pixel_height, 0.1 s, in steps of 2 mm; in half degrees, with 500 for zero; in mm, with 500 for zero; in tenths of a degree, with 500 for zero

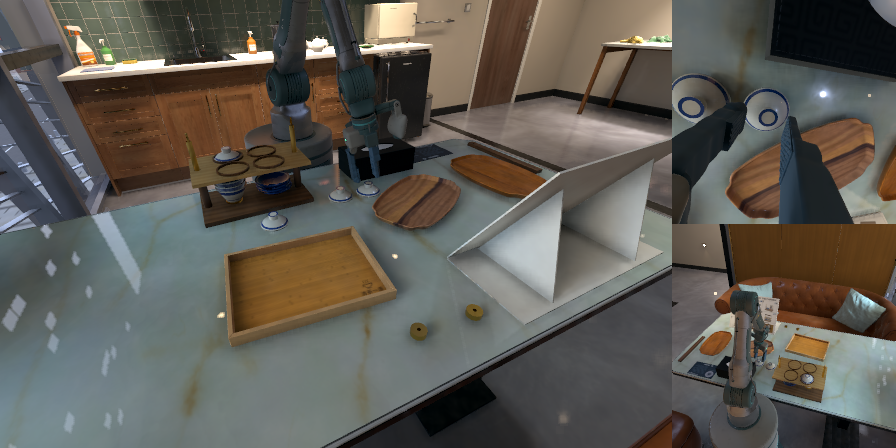R 98 388 828, 20 98 6, 94 -21 26, 45. Base. Camera 1187, -2 56 83, 100 3 0

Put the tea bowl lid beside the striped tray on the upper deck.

R372179389500500500500 B500500500
